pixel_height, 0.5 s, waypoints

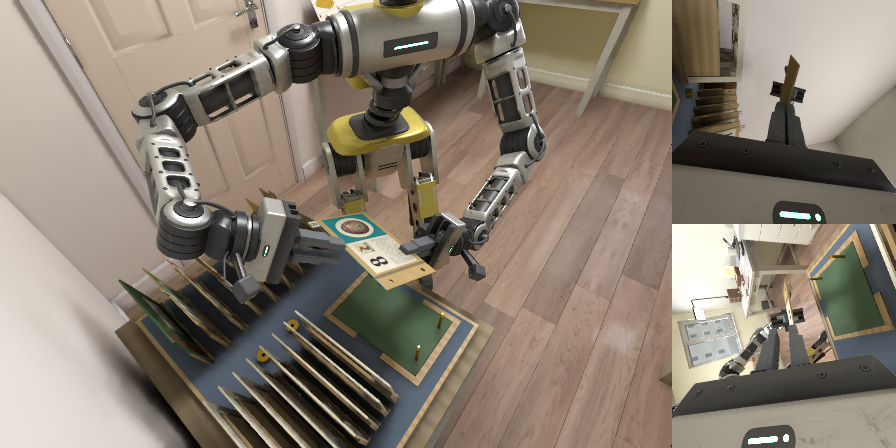R -33 401 340, 87 47 17, -41 87 -29, 15. L 89 483 399, -74 -41 -53, 34 -91 24, 1. Base. Camera 642, -5 71 70, 100 7 0

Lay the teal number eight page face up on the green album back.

R324263248470497521500 L417279102522482474499
